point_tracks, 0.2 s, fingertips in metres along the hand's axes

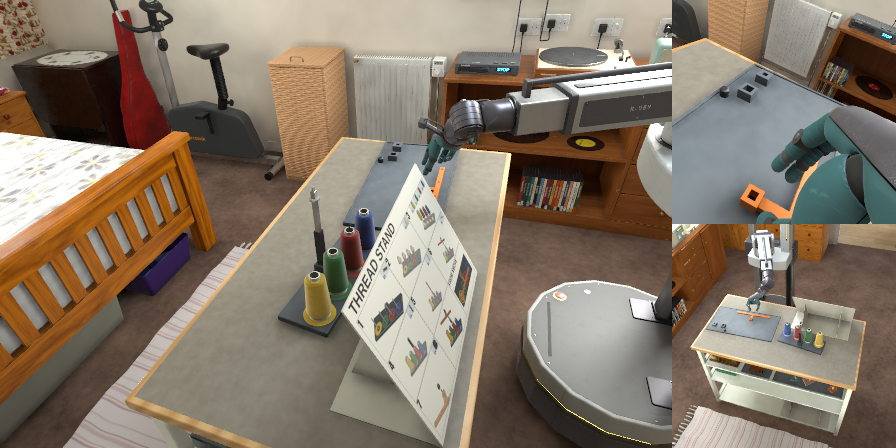R 252 -160 1207, -30 73 61, 25 -56 79, 35, tips 14 22 122, 24 73 123, 6 73 123, -8 31 78, -18 32 70. Base. Camera 703, -8 -80 -59
0: (445.5, 127.7, 1.133)
1: (425.1, 169.9, 1.185)
2: (426.7, 160.7, 1.229)
3 thumb: (0.014, 0.022, 0.122)
4 index: (0.024, 0.073, 0.123)
5 middle: (0.006, 0.073, 0.123)
6 ring: (-0.008, 0.031, 0.078)
7 little: (-0.018, 0.032, 0.070)
base: (0.000, 0.000, 0.000)

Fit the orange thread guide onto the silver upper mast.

0: (447.3, 127.5, 1.141)
1: (427.7, 169.1, 1.198)
2: (430.5, 159.7, 1.240)
3 thumb: (0.015, 0.023, 0.122)
4 index: (0.024, 0.072, 0.123)
7 little: (-0.018, 0.033, 0.071)
